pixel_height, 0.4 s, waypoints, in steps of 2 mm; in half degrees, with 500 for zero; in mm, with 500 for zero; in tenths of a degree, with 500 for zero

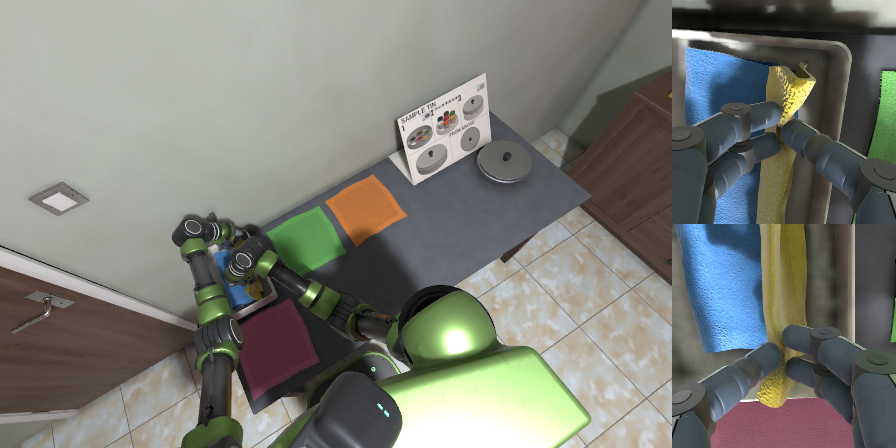R -424 1075 348, -10 99 9, 89 5 45, 0, tips 0 -10 145, 12 8 147, -12 7 145. L -499 1075 498, -8 98 15, 89 0 45, 0, tips 0 7 144, 12 -10 145, -12 -8 146. Base. Camera 1980, -9 89 46, 99 10 0

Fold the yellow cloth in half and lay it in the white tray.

R240287439500500500499t500517491i500484492m500488494 L226248440500500500500t500486492i500511495m500514494 B500500500
